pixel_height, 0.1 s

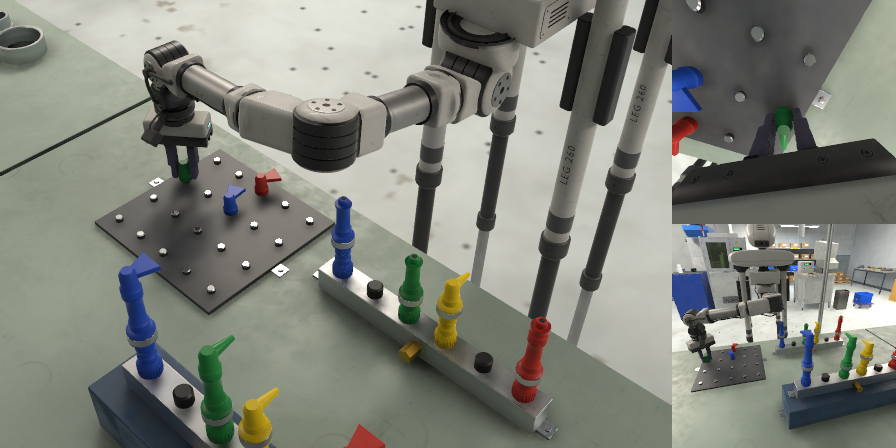R -277 943 1176, 0 100 -1, -99 0 12, 24. Base. Camera 966, 0 67 74, 100 0 0

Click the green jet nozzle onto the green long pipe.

R184158054500502500477 B500500500
